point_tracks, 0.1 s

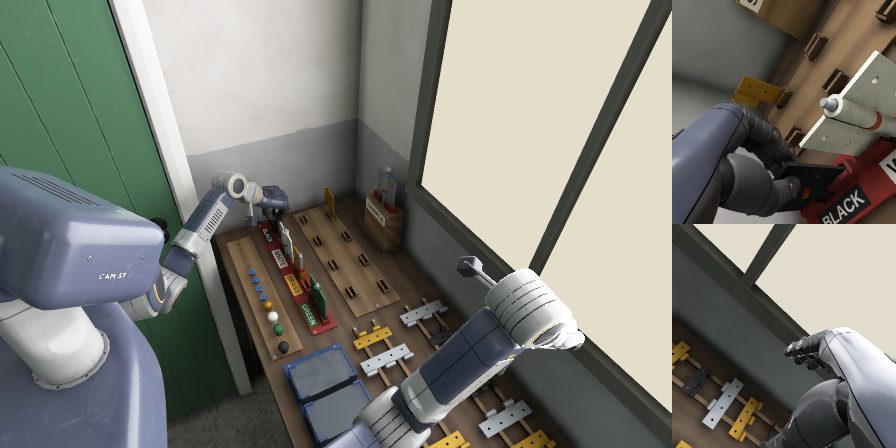R 301 201 649, 0 75 66, 83 -36 42, 96, tips 15 -12 123, 21 106 124, 4 106 125, -13 107 122, -28 104 102. L -183 -21 1240, -10 47 88, -93 26 -25, 0, tips 14 -37 124, 24 -53 125, 5 -52 125, -10 -43 56, -22 -42 51. Base. Camera 1749, 0 -75 -66
0: (548.9, 301.7, 0.570)
1: (498.9, 367.1, 0.625)
2: (545.2, 331.4, 0.673)
3: (0.015, -0.012, 0.123)
4: (0.021, 0.106, 0.124)
5: (0.004, 0.106, 0.125)
6: (-0.013, 0.107, 0.122)
7: (-0.028, 0.104, 0.102)
10: (273.9, 195.1, 1.135)
11: (272.0, 216.9, 1.238)
12: (278.4, 215.1, 1.243)
13: (0.014, -0.037, 0.124)
14: (0.024, -0.053, 0.125)
15: (0.005, -0.052, 0.125)
16: (-0.010, -0.043, 0.056)
17: (-0.022, -0.042, 0.051)
base: (0.000, 0.000, 0.000)

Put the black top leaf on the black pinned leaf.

0: (549.0, 301.8, 0.570)
1: (498.9, 367.2, 0.625)
2: (545.3, 331.4, 0.673)
10: (273.9, 195.1, 1.135)
11: (271.3, 217.0, 1.237)
12: (278.9, 215.0, 1.243)
13: (0.014, -0.035, 0.124)
14: (0.024, -0.056, 0.125)
15: (0.005, -0.055, 0.125)
16: (-0.010, -0.042, 0.056)
